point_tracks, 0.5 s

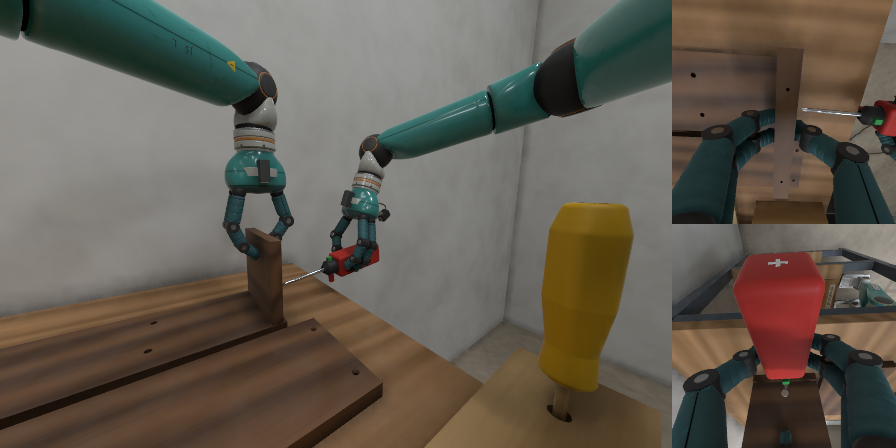R 18 72 459, -28 96 -7, 57 11 -81, 35, tips 0 -26 145, 12 26 147, -12 26 146. L -121 37 362, 1 99 14, 82 -9 56, 9, tips 0 13 144, 12 -13 146, -12 -13 146. Base. Camera 202, 0 -99 -14
0: (360.2, 202.5, 0.467)
1: (336.2, 255.1, 0.481)
2: (352.6, 261.6, 0.437)
3: (0.000, -0.026, 0.145)
4: (0.012, 0.026, 0.147)
5: (-0.012, 0.026, 0.146)
10: (255.7, 170.0, 0.345)
11: (269.2, 244.6, 0.370)
12: (250.9, 247.3, 0.354)
13: (0.000, 0.013, 0.144)
14: (0.012, -0.013, 0.146)
15: (-0.012, -0.013, 0.146)
base: (0.000, 0.000, 0.000)

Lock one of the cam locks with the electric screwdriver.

0: (353.0, 200.5, 0.460)
1: (332.4, 255.0, 0.471)
2: (344.1, 259.7, 0.438)
3: (0.000, 0.010, 0.128)
4: (0.012, -0.006, 0.133)
5: (-0.012, -0.004, 0.134)
10: (258.4, 176.7, 0.348)
11: (269.2, 250.6, 0.371)
12: (256.9, 252.7, 0.360)
13: (0.000, -0.019, 0.123)
14: (0.012, 0.016, 0.132)
15: (-0.012, 0.015, 0.132)
